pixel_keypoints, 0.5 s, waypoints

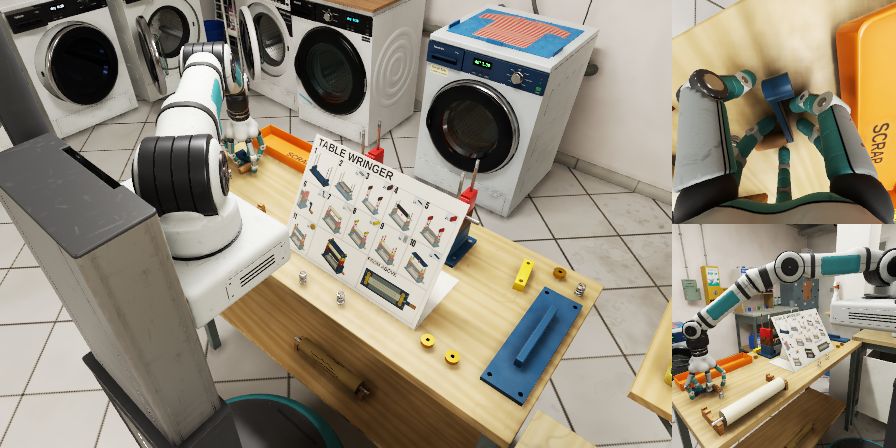R -285 -208 1528, 1 74 67, 90 28 -33, 84, tips 0 -61 147, 24 -8 147, 15 20 146, -37 51 147, -20 -7 147. Base. Camera 879, -1 -75 -67

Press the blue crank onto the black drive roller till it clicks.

R405352500399397498422406501t500517500i494502500m496495500r501499500l506502500 B500500500
